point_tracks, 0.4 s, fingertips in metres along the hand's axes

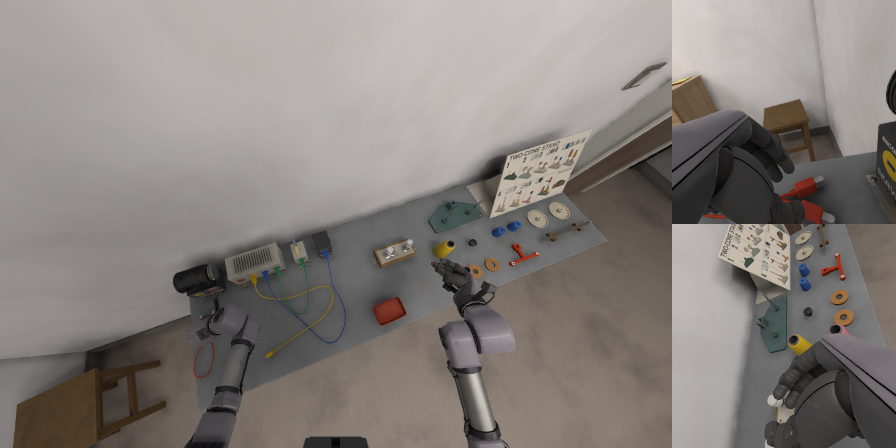R 307 120 664, -53 -48 70, 80 -3 60, 22, tips 15 28 124, 22 66 125, 5 65 125, -11 40 66, -27 38 59. L -471 354 807, -32 18 93, 80 -47 37, 28, tips 15 -25 124, 22 -68 126, 5 -68 125, -11 -40 66, -27 -38 59. Base. Head 0 65. Camera 938, 0 -42 -91
0: (478.3, 291.5, 0.580)
1: (434.8, 264.5, 0.651)
2: (442.2, 262.6, 0.676)
3 thumb: (0.015, 0.028, 0.124)
4 index: (0.022, 0.066, 0.125)
5 middle: (0.005, 0.065, 0.125)
6 ring: (-0.011, 0.040, 0.066)
7 little: (-0.027, 0.038, 0.059)
10: (195.6, 330.2, 0.695)
11: (210.8, 317.2, 0.815)
12: (197.3, 325.7, 0.798)
13 thumb: (0.015, -0.025, 0.124)
14 index: (0.022, -0.068, 0.126)
15 middle: (0.005, -0.068, 0.125)
16 ring: (-0.011, -0.040, 0.066)
17 little: (-0.027, -0.038, 0.059)
base: (0.000, 0.000, 0.000)
head: (0.000, 1.136)

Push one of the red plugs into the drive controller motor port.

6 ring: (-0.012, 0.040, 0.065)
10: (189.2, 325.8, 0.718)
11: (203.1, 314.9, 0.835)
12: (193.7, 320.6, 0.823)
13 thumb: (0.015, -0.028, 0.124)
14 index: (0.022, -0.065, 0.126)
15 middle: (0.005, -0.065, 0.125)
16 ring: (-0.011, -0.040, 0.067)
17 little: (-0.027, -0.038, 0.060)
head: (-0.001, 1.135)
